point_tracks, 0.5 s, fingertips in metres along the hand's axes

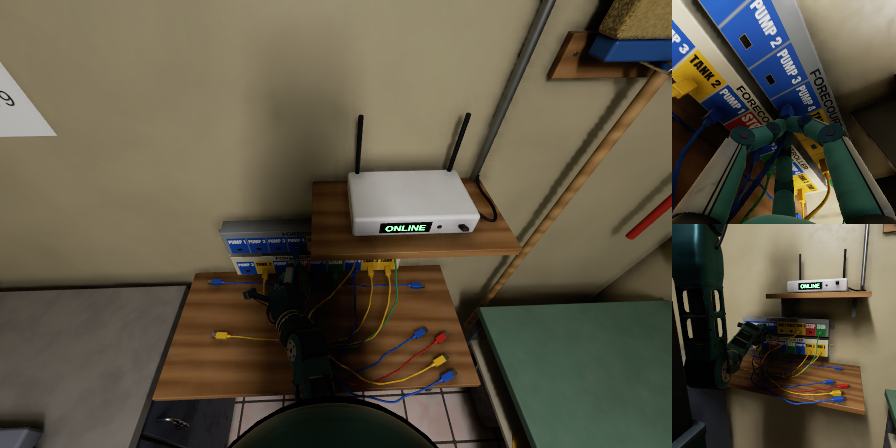R -108 110 753, 4 -66 75, 87 -35 -35, 0, tips 0 -4 153, 10 6 153, -7 4 154. Base. Camera 1678, 0 -69 -73
0: (286.2, 305.4, 0.663)
1: (290.6, 266.2, 0.756)
2: (296.8, 263.9, 0.749)
3 thumb: (0.000, -0.004, 0.153)
4 index: (0.010, 0.006, 0.153)
5 middle: (-0.007, 0.004, 0.154)
base: (0.000, 0.000, 0.000)

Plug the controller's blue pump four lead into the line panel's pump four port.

0: (287.1, 300.1, 0.668)
1: (291.3, 261.4, 0.760)
2: (297.5, 259.1, 0.753)
3 thumb: (0.000, 0.005, 0.148)
4 index: (-0.003, -0.001, 0.145)
5 middle: (0.007, -0.004, 0.145)
